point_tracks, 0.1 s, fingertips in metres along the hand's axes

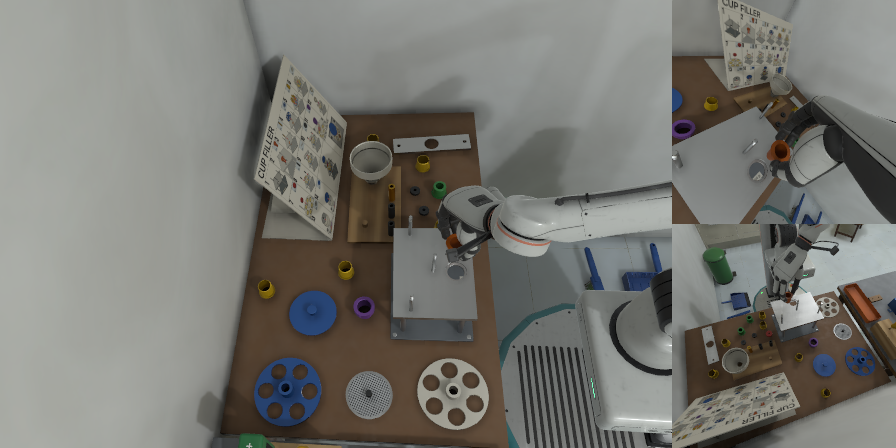R 258 38 1102, 8 53 85, -31 -79 52, 37, tips 21 37 177, 34 95 178, 9 96 178, -14 61 80, -31 59 73. Base. Camera 1173, -10 -54 -84
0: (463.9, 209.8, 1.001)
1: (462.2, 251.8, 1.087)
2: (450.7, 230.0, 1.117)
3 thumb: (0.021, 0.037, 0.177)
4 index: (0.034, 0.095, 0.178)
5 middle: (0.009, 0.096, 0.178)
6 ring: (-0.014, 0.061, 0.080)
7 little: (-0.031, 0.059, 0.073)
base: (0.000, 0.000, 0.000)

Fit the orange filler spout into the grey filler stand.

0: (466.0, 224.1, 0.993)
1: (463.6, 263.0, 1.082)
2: (455.3, 246.5, 1.105)
3 thumb: (0.022, 0.048, 0.174)
4 index: (0.033, 0.089, 0.177)
5 middle: (0.009, 0.091, 0.176)
6 ring: (-0.014, 0.062, 0.079)
7 little: (-0.030, 0.059, 0.073)
base: (0.000, 0.000, 0.001)
